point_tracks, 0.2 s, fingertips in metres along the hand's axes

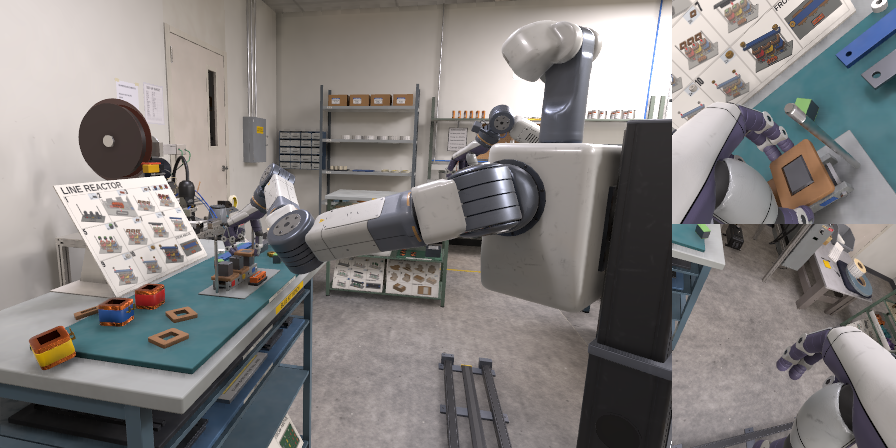R 400 -129 1325, -2 98 18, -66 -15 73, 66, tips 15 6 125, 24 87 126, 6 87 126, -9 40 66, -21 39 60. L -250 72 1150, -1 98 18, 97 5 -24, 50, tips 16 -14 125, 24 -80 125, 7 -79 125, -10 -42 59, -22 -40 54. Base. Camera 1223, 2 -98 -18
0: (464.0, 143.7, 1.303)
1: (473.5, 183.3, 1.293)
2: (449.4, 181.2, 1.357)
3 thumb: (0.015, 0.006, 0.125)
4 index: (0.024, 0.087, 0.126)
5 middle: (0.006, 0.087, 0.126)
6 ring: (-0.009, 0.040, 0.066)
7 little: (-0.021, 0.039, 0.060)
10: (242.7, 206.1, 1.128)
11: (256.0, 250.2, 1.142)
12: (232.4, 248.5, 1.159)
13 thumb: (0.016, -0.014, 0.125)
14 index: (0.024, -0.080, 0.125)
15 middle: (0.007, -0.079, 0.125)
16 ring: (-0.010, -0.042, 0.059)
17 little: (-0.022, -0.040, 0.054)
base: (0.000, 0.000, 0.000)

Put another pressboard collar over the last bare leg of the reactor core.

4 index: (0.024, 0.088, 0.126)
6 ring: (-0.010, 0.040, 0.065)
7 little: (-0.021, 0.039, 0.059)
10: (242.8, 208.3, 1.129)
11: (253.5, 252.1, 1.145)
12: (234.9, 250.7, 1.158)
13 thumb: (0.015, -0.019, 0.124)
14 index: (0.023, -0.078, 0.125)
15 middle: (0.006, -0.076, 0.125)
17 little: (-0.021, -0.041, 0.054)
